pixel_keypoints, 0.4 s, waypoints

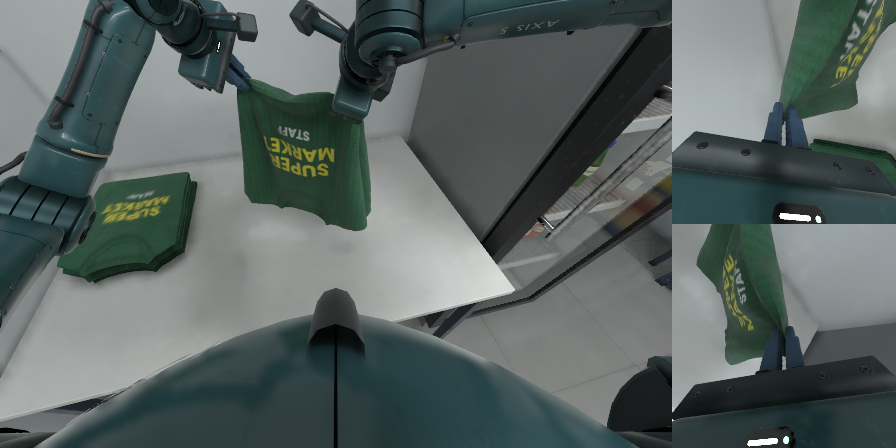R 15 -214 432, -16 -13 98, 28 -96 -8, 7. L -180 -275 481, 17 -5 98, -28 96 9, 7. Base. Head 0 50. Camera 1396, 0 -64 -77

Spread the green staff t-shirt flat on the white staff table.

R525284418512344445517326446 L370224495416299491420285492 B500500500
